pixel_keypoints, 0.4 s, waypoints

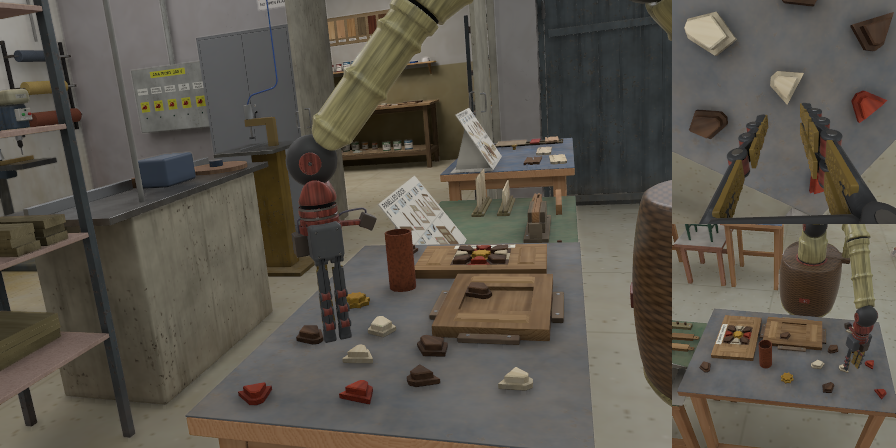R -5 167 1060, 12 97 22, 25 19 -95, 41. Base. Camera 469, -11 -97 -22

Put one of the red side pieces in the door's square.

R412593417422690422424714416 B500500500
